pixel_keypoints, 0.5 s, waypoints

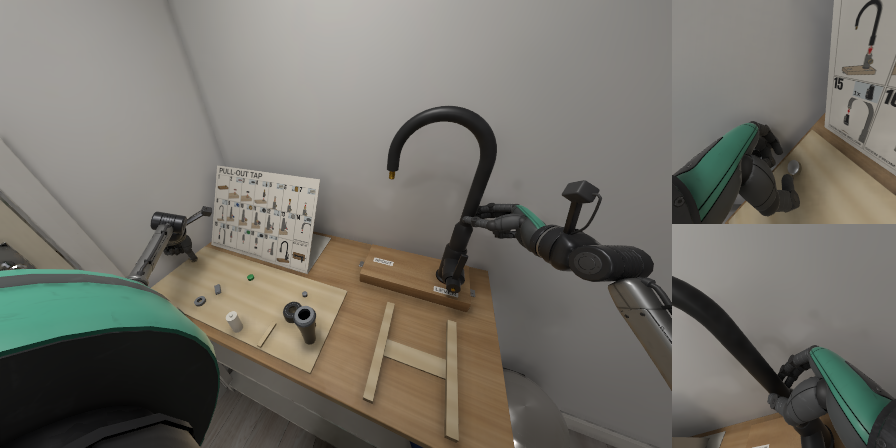R 309 -11 509, -66 -1 75, 66 -48 58, 19, tips 23 31 123, 23 66 125, 5 64 125, -10 43 56, -22 42 51. L -505 110 775, 5 80 60, 79 34 -52, 19, tips 17 -23 106, 17 -70 108, 6 -43 74, -10 -40 66, -21 -39 59. Base. Head 32 31. Camera 1340, -5 -81 -59

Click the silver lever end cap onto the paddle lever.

R704490503631494512634487495t504535482i497481493m500483493r500500500l500500500 L343516531362559523356550529t500500500i499497500m500500499r500500499l499500500 B500500500 E498499
